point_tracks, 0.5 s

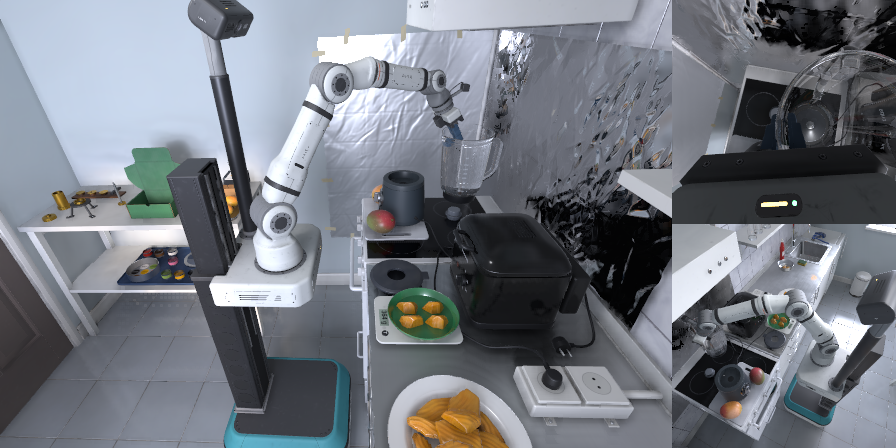R 431 -306 1215, 55 65 52, 22 49 -85, 10. Base. Camera 736, -5 -85 -52
0: (443.7, 108.3, 1.153)
1: (454.7, 135.2, 1.228)
2: (459.2, 137.5, 1.202)
base: (0.000, 0.000, 0.000)

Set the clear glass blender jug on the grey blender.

0: (411.2, 87.7, 1.160)
1: (423.8, 114.7, 1.238)
2: (427.3, 115.6, 1.222)
